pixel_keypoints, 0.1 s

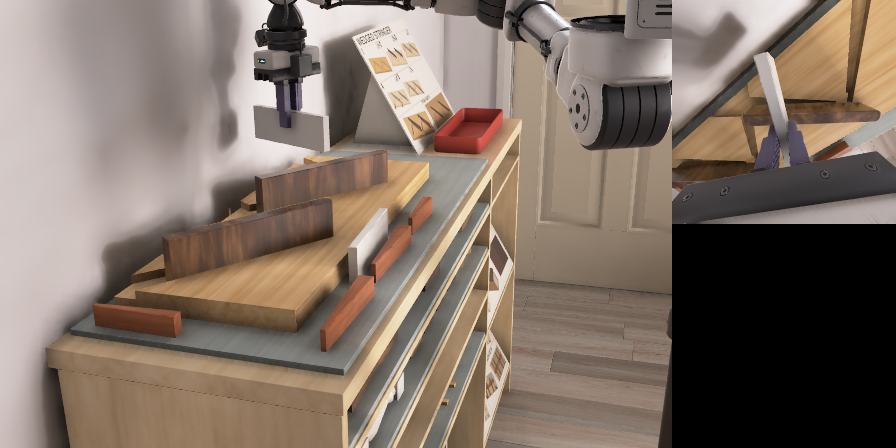R -79 -180 1418, 3 95 32, 70 -25 67, 12. Base. Camera 477, -3 -94 -33

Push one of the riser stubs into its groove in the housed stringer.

R463231540462333543470331536 B500500500
